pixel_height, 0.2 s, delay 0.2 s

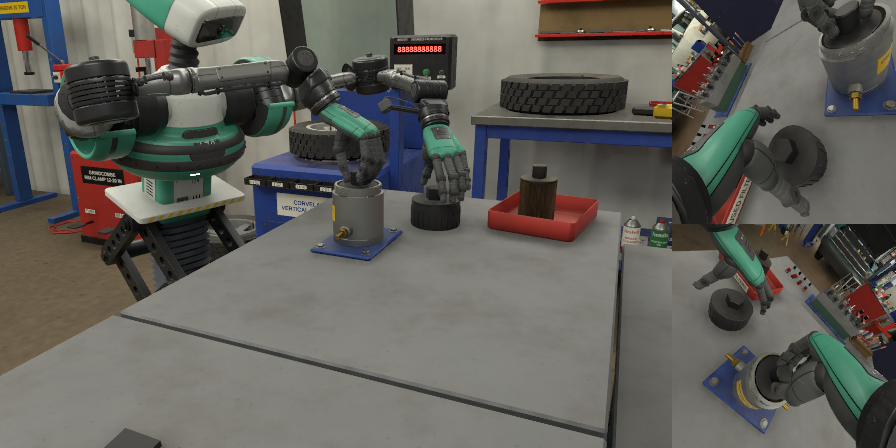R 39 236 1041, 0 100 0, 97 0 -25, 22, tips 15 25 125, 21 63 126, 4 60 125, -12 55 122, -28 57 109. L 198 300 1154, -1 100 0, -17 0 99, 96, tips 15 27 114, 21 -117 118, 4 -119 118, -13 -120 113, -28 -114 95. Base. Camera 369, -1 30 95, 100 2 0

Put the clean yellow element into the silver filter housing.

R357166148500499500518t500491500i500514499m500513500r500514500l500515500 L433204040500500500500t500494504i500510506m500509505r500509506l500508506 B500500500
